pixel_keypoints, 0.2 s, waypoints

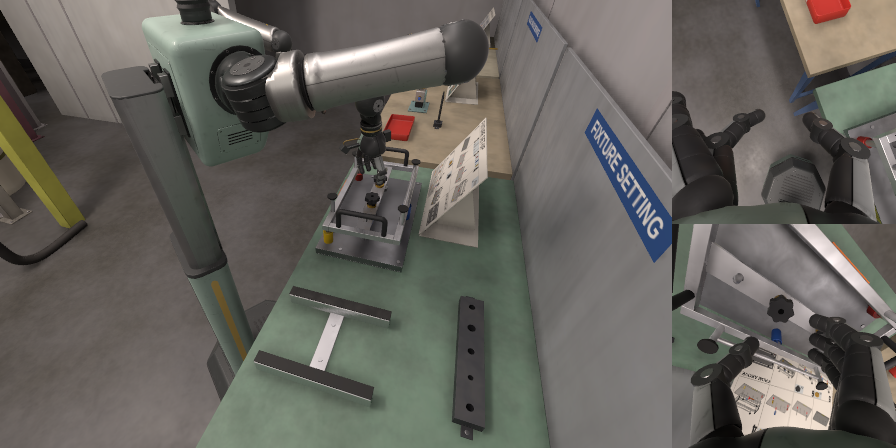R 117 -156 1010, 13 69 72, -36 -64 68, 59, tips 0 -39 145, 23 37 147, 0 38 147, -23 37 147. L -79 -479 1358, 41 32 86, 76 40 -51, 44, tips 0 31 145, 23 -102 129, 0 -30 147, -23 -100 132. Base. Camera 772, -2 -75 -66

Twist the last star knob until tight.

R534363478544421489530405479t500500500i500500500m500500500r500500500 L466298500t500500500i500500500m500500500r500496496 B500500500
